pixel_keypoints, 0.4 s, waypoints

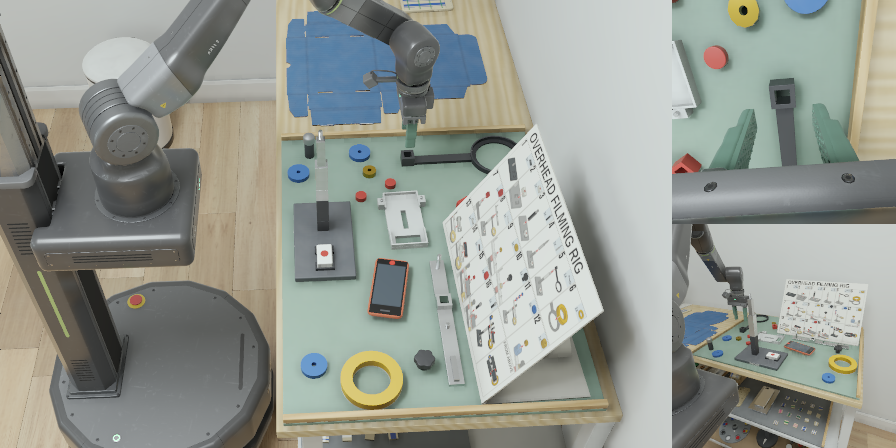R 156 -195 1757, 0 67 75, -7 -74 66, 48. Base. Camera 1285, -1 -66 -75

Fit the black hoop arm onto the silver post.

R575302504574382504570351504 B500500500
